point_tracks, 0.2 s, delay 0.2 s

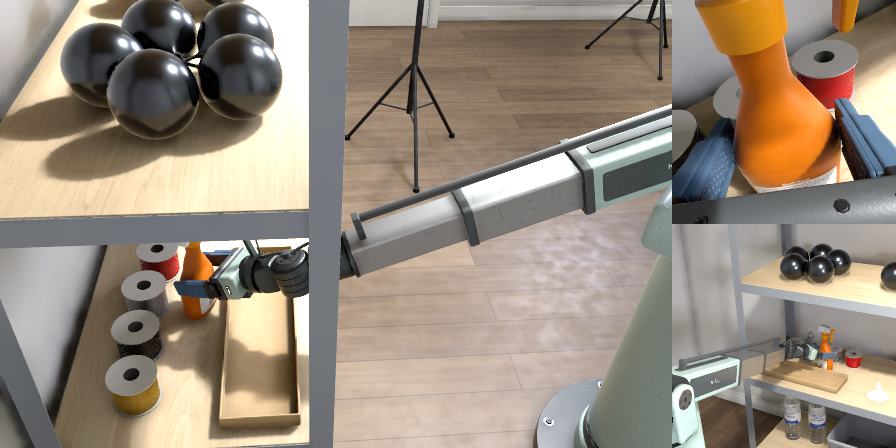R -261 92 1209, -88 4 48, 38 -55 74, 79. Camera 915, 2 -78 -62
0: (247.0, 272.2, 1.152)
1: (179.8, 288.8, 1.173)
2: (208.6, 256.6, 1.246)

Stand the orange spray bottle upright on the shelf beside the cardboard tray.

0: (246.9, 272.4, 1.153)
1: (177.3, 291.6, 1.168)
2: (210.6, 254.8, 1.253)
